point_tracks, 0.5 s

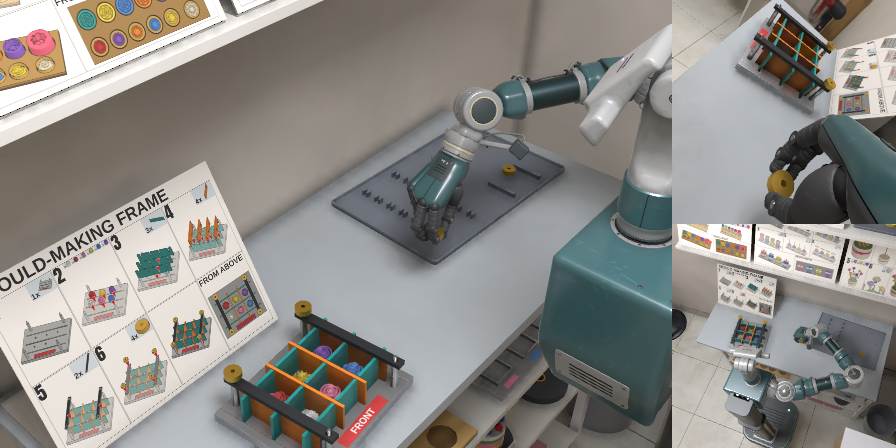R 176 13 1485, 1 78 62, -70 45 -56, 18, tips 16 30 123, 24 62 125, 4 64 125, -10 43 56, -22 42 51. Base. Camera 1034, -1 -79 -61
0: (441.3, 174.1, 1.410)
1: (443.4, 225.8, 1.495)
2: (429.7, 235.7, 1.474)
3: (0.016, 0.030, 0.123)
4: (0.024, 0.062, 0.125)
5: (0.004, 0.064, 0.125)
6: (-0.010, 0.043, 0.056)
7: (-0.022, 0.042, 0.051)
base: (0.000, 0.000, 0.000)

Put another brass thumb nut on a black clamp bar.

0: (410.4, 219.0, 1.300)
1: (409.7, 274.1, 1.381)
2: (402.9, 281.8, 1.367)
3: (0.019, 0.064, 0.108)
4: (0.021, 0.046, 0.119)
5: (0.005, 0.046, 0.116)
6: (-0.011, 0.043, 0.056)
7: (-0.021, 0.042, 0.051)
